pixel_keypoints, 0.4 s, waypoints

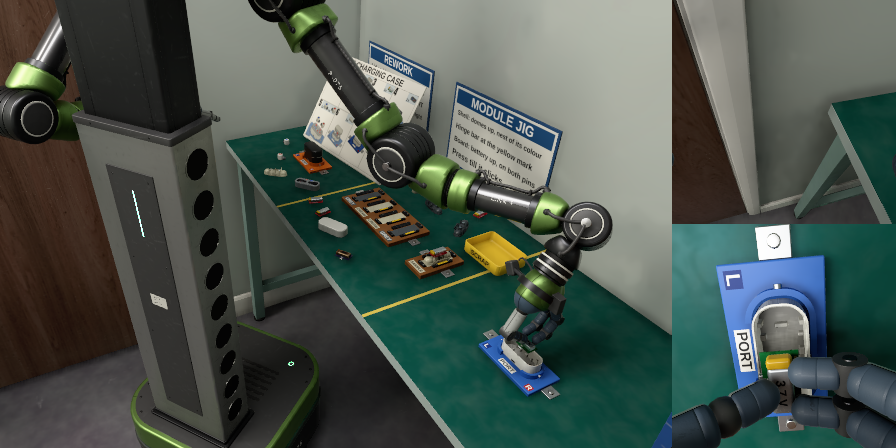R 341 209 943, -1 84 55, 89 -24 38, 5, tips 0 -11 129, 12 11 131, -12 11 131. L -429 -308 1553, -12 3 99, 99 -8 13, 126, tips 0 75 145, 12 -74 147, -12 -74 147. Base. Camera 1551, 1 -83 -55

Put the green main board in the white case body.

R701595503683674504691670502t500508495i500492496m500492496 L348329501 B500500500
